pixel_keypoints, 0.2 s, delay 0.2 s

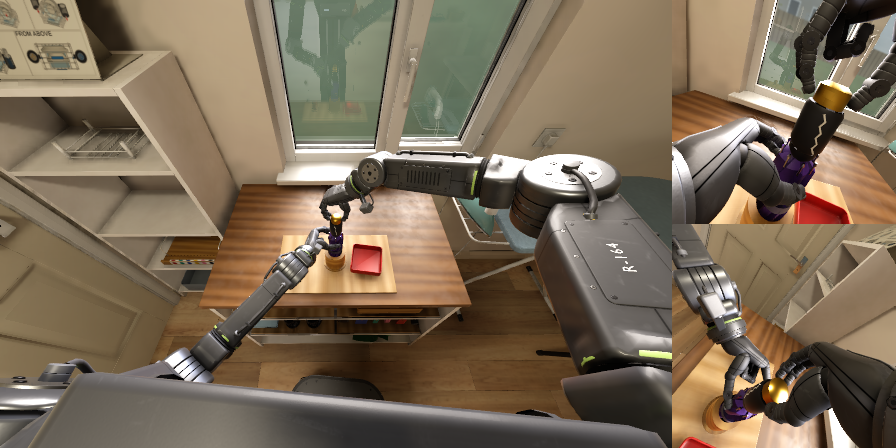R -1 -21 646, 2 61 79, -97 -19 18, 30, tips 13 17 105, 20 59 105, 5 60 105, -8 35 47, -18 35 43. L -7 46 726, 80 3 61, 40 72 -57, 41, tips 12 -10 104, 20 -64 106, 5 -64 105, -8 -36 47, -18 -35 43. Base. Head 5 52. Camera 763, 0 -61 -79

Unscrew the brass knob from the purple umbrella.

R497441498503499479492479513t500498500i500505500m500503500r500499507l501498506 L463520500500528506494511495t501472493i499515496m501513496r500501501l500500500 B500500500
